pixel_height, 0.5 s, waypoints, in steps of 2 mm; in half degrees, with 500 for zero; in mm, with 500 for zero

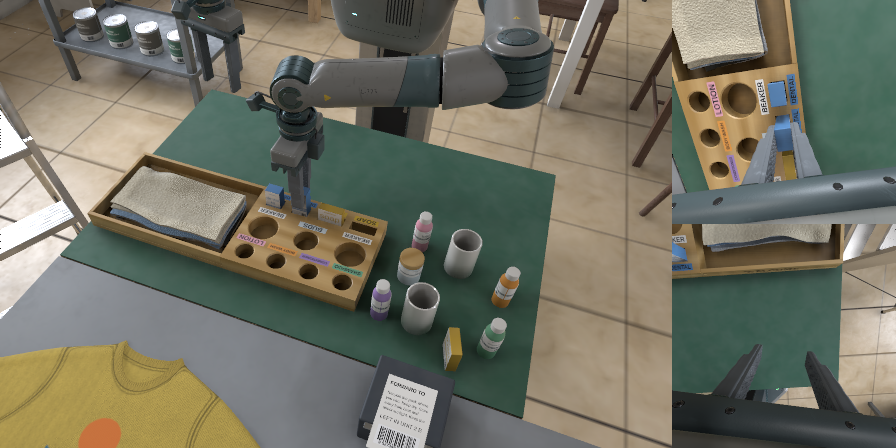R -237 651 975, 0 100 0, -84 0 54, 66. L -56 737 708, 0 100 0, 35 0 94, 21. Camera 1579, 1 76 65, 100 -2 0

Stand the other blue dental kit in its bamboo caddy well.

R221079464500500500500 L300201412500500500497
